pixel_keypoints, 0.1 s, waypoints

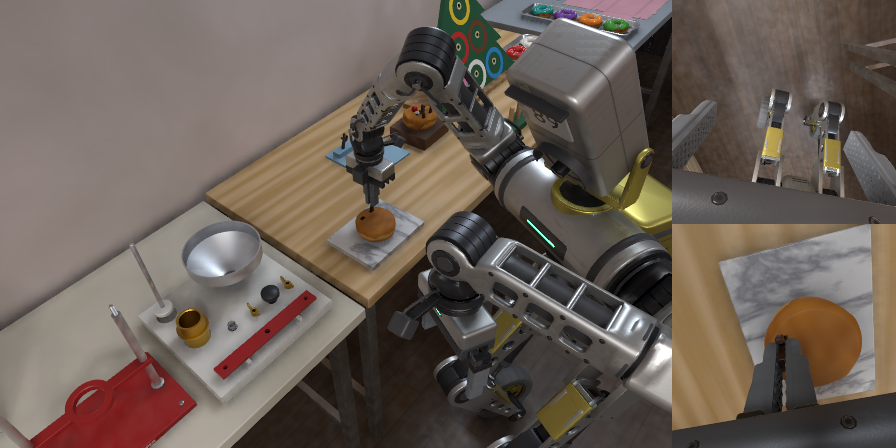R 88 -60 1271, 10 73 67, 73 41 -55, 5. L 157 177 716, 9 73 67, -35 -61 71, 110. Base. Camera 909, -9 -73 -67

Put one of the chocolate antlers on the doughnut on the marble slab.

R532405503530460504540468501 L618607500 B500500500
